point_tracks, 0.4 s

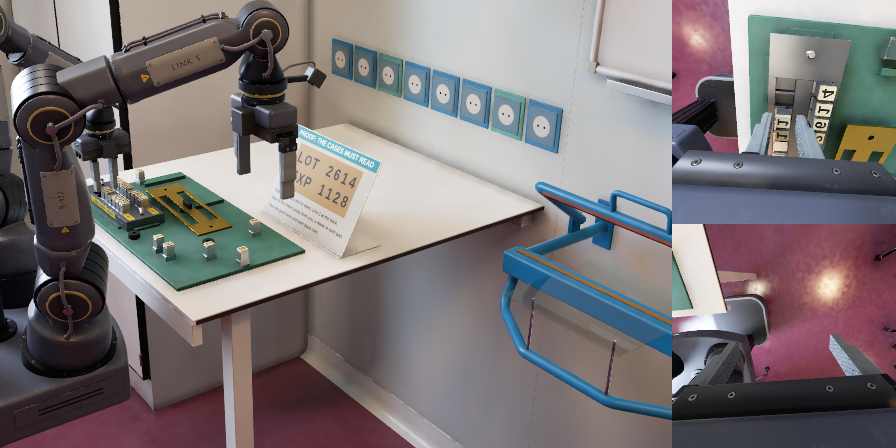R -107 -69 1328, -2 91 41, 60 34 -73, 110. L -525 -90 2026, -1 91 41, 81 -23 55, 28. Base. Camera 818, 1 -91 -41
0: (262.3, 99.0, 1.279)
1: (241.1, 164.3, 1.375)
2: (287.9, 190.4, 1.280)
10: (99.8, 133.2, 1.978)
11: (114.7, 181.3, 2.039)
12: (94.7, 185.7, 2.013)
base: (0.000, 0.000, 0.000)

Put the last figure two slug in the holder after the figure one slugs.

0: (261.5, 98.8, 1.278)
1: (240.4, 164.2, 1.375)
2: (287.2, 190.2, 1.280)
10: (105.1, 119.5, 1.993)
11: (120.6, 168.6, 2.050)
12: (99.2, 170.9, 2.034)
